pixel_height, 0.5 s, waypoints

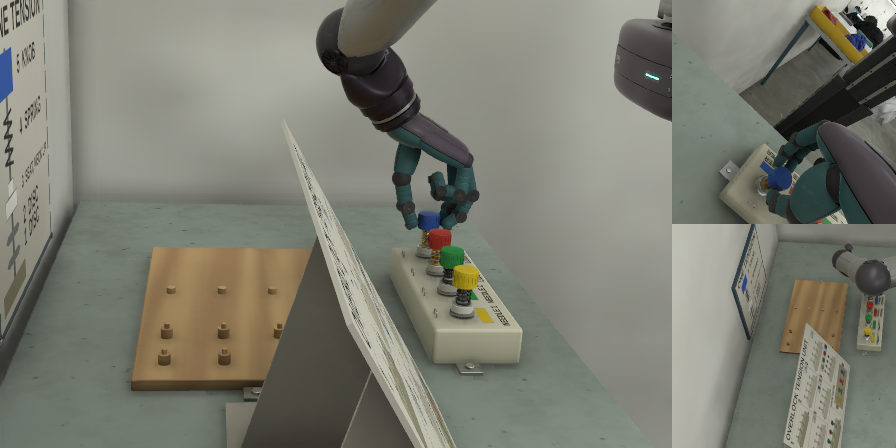R 129 345 1125, 0 100 -1, 96 0 28, 26, tips 15 26 124, 23 67 125, 6 67 125, -10 40 66, -21 39 59. Base. Camera 423, 2 30 95, 100 -5 0

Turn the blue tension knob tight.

R429216078500543500490t500503500i500493500m500494500l500500500 B500500500
